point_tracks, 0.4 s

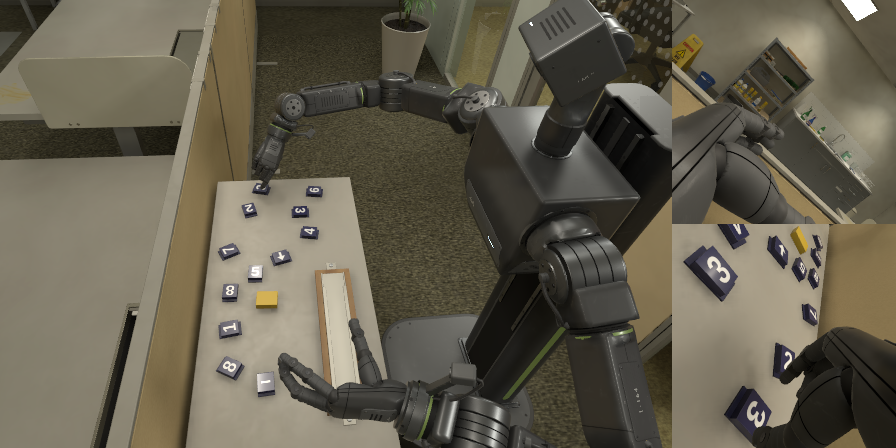R -189 -121 1176, -39 59 70, -14 72 -68, 28, tips 12 11 104, 12 67 106, 5 37 62, -8 34 55, -18 32 50. L -18 146 535, -54 -65 54, 84 -34 43, 81, tips 13 10 103, 18 -89 104, 3 -89 105, -11 -90 102, -24 -88 86. Base. Camera 829, 4 -68 -73
0: (278.1, 146.0, 1.092)
1: (266.9, 172.2, 1.193)
2: (262.4, 183.7, 1.160)
3: (0.012, 0.011, 0.104)
4: (0.012, 0.067, 0.106)
5: (0.005, 0.037, 0.062)
6: (-0.008, 0.034, 0.055)
7: (-0.018, 0.032, 0.050)
10: (378.9, 431.6, 0.471)
11: (354.3, 324.6, 0.557)
12: (284.1, 362.3, 0.513)
13: (0.013, 0.010, 0.103)
14: (0.018, -0.089, 0.104)
15: (0.003, -0.089, 0.105)
16: (-0.011, -0.090, 0.102)
17: (-0.024, -0.088, 0.086)
base: (0.000, 0.000, 0.000)

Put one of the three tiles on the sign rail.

0: (276.1, 150.0, 1.102)
1: (265.1, 175.6, 1.203)
2: (260.6, 187.1, 1.171)
3: (0.012, 0.011, 0.105)
10: (379.2, 431.5, 0.471)
11: (354.5, 324.5, 0.557)
12: (284.4, 362.1, 0.513)
